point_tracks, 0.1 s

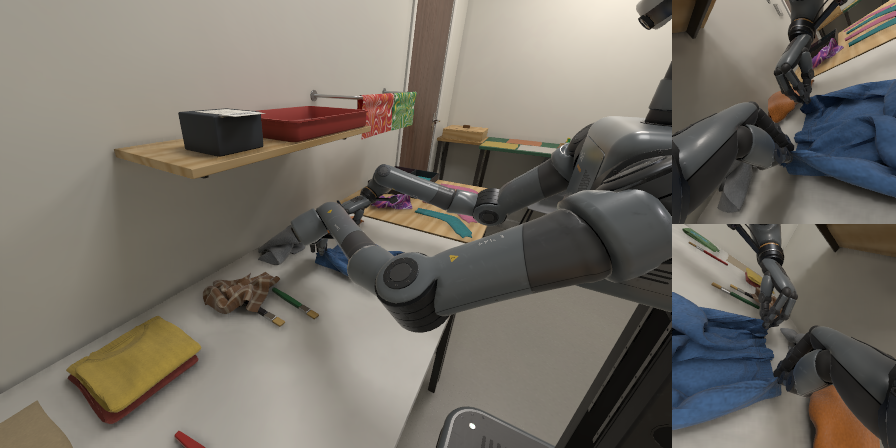R 37 29 1043, -24 93 26, -86 -8 -50, 0, tips 14 45 122, 24 49 124, 6 48 125, -13 48 121. L -43 79 933, 5 73 68, 1 68 -73, 0, tips 15 -42 124, 24 -53 126, 6 -52 125, -13 -48 121. Base. Camera 1317, 2 -90 -43
0: (354.4, 198.3, 1.012)
1: (348.0, 231.4, 1.048)
2: (343.1, 231.1, 1.038)
3: (0.014, 0.045, 0.122)
4: (0.024, 0.049, 0.124)
5: (0.006, 0.048, 0.125)
6: (-0.013, 0.048, 0.121)
10: (317.9, 220.0, 0.852)
11: (321.2, 250.9, 0.926)
12: (321.4, 246.1, 0.941)
13: (0.015, -0.042, 0.124)
14: (0.024, -0.053, 0.126)
15: (0.006, -0.052, 0.125)
16: (-0.013, -0.048, 0.121)
base: (0.000, 0.000, 0.000)

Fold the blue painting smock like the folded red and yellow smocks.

0: (353.7, 201.6, 1.013)
1: (345.5, 235.1, 1.040)
2: (340.7, 234.2, 1.030)
3: (0.023, 0.079, 0.101)
4: (0.022, 0.024, 0.111)
5: (0.006, 0.035, 0.117)
6: (-0.013, 0.048, 0.120)
10: (318.6, 223.0, 0.858)
11: (323.8, 251.2, 0.939)
12: (323.7, 246.2, 0.952)
13: (0.024, -0.085, 0.098)
14: (0.022, -0.024, 0.111)
15: (0.006, -0.038, 0.118)
16: (-0.012, -0.048, 0.121)
